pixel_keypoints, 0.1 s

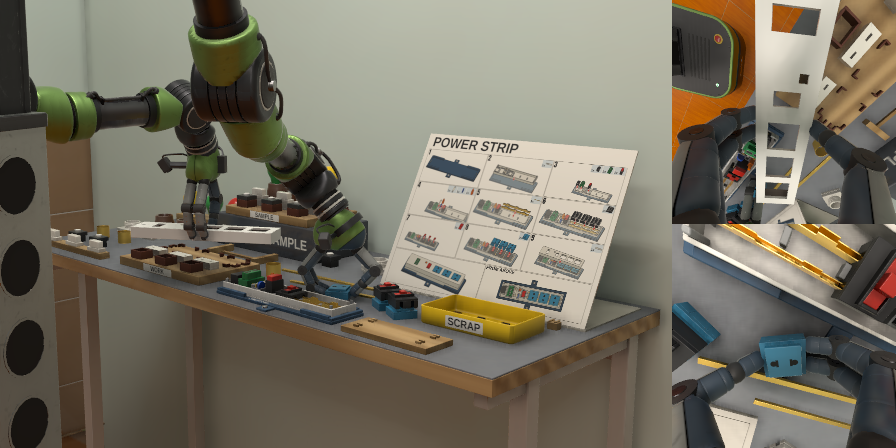R 6 126 1710, 0 98 19, -97 -4 24, 37, tips 0 -27 128, 12 27 130, -12 27 130. L -238 6 1799, 0 98 18, 25 -17 95, 51, tips 0 34 145, 12 -34 146, -12 -34 146. Base. Camera 444, 0 -98 -18

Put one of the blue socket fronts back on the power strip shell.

R502496499514598500491595497t500505498i500496499m500496499 L368406500376500496363508504t500465488i500530491m500528492 B500500500
